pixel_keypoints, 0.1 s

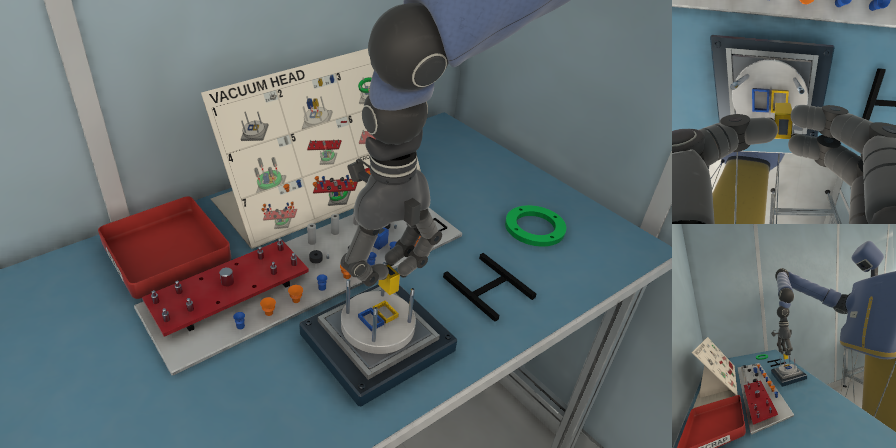R 79 70 886, 3 78 63, 82 -38 42, 11, tips 0 -18 158, 15 15 160, -15 15 160. Base. Camera 755, 0 -78 -63

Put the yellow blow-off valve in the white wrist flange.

R554473498547574500557565495t500506497i500496498m500496498 B500500500
